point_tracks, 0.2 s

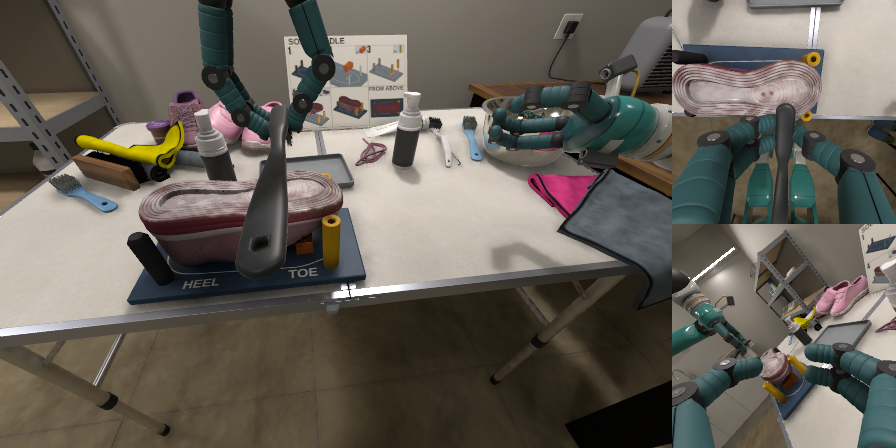R 204 -138 326, -96 -21 18, 19 -1 98, 37, tips 0 -28 130, 12 26 131, -12 26 131. L -55 -102 247, 3 76 65, 99 -9 6, 11, tips 0 15 145, 12 -13 146, -12 -13 146. Base. Head -6 41. Camera 294, 0 -75 -66
0: (607.7, 126.9, 0.303)
1: (508.1, 103.1, 0.298)
2: (488.8, 121.5, 0.353)
3: (0.000, -0.028, 0.130)
4: (0.012, 0.026, 0.131)
5: (-0.012, 0.026, 0.131)
10: (244.7, -73.5, 0.169)
11: (293.0, 114.8, 0.248)
12: (260.7, 116.9, 0.246)
13: (0.000, 0.015, 0.145)
14: (0.012, -0.013, 0.146)
15: (-0.012, -0.013, 0.146)
base: (0.000, 0.000, 0.000)
head: (-0.104, 0.721)

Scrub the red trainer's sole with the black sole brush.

0: (607.6, 126.5, 0.303)
1: (507.9, 102.6, 0.297)
2: (488.5, 121.2, 0.353)
3: (0.000, -0.028, 0.129)
4: (0.012, 0.026, 0.130)
10: (257.5, -70.8, 0.168)
11: (288.9, 119.2, 0.245)
12: (267.3, 119.5, 0.243)
13: (0.000, -0.007, 0.134)
14: (0.012, 0.004, 0.139)
15: (-0.012, 0.005, 0.139)
